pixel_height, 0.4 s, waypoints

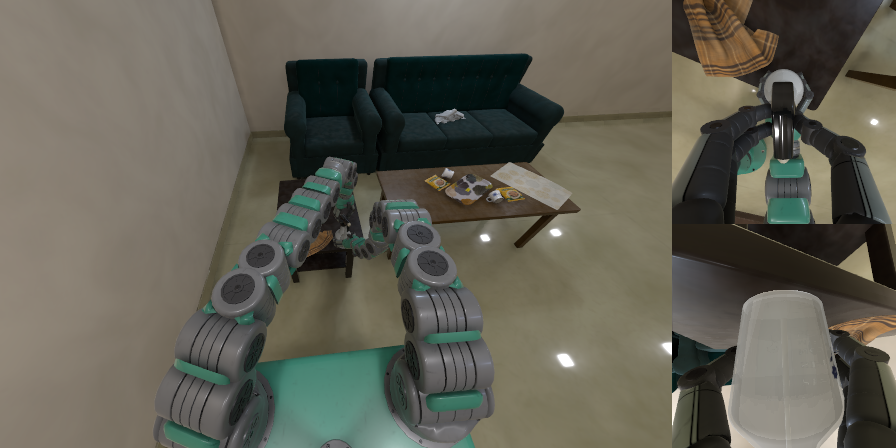R 30 1004 767, -44 56 70, -85 0 -53, 57, tips 0 -38 145, 12 39 147, -12 33 146. L 41 821 750, 0 100 0, 89 0 45, 18, tips 0 17 146, 12 -19 147, -12 -18 146. Camera 1038, 0 76 65, 100 0 0

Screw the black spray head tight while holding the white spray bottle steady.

R340236035500500500485t500527494i500473495m500484497 L343217217500596500484t500474487i500521491m500520492
